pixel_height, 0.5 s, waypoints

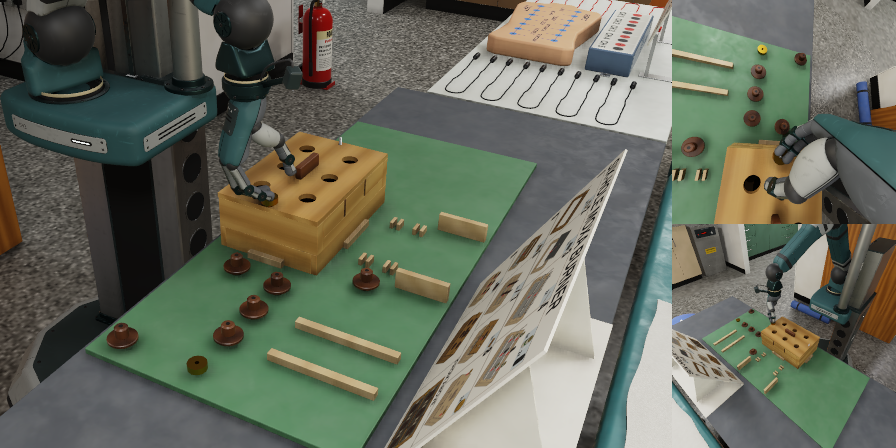R -70 521 949, 55 80 26, -71 61 -37, 31, tips 15 24 124, 24 70 125, 6 69 125. Base. Camera 664, 2 53 85, 100 -3 0

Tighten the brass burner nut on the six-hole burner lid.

R276188134501600501514t500500501i501513502m500515503 B500500500
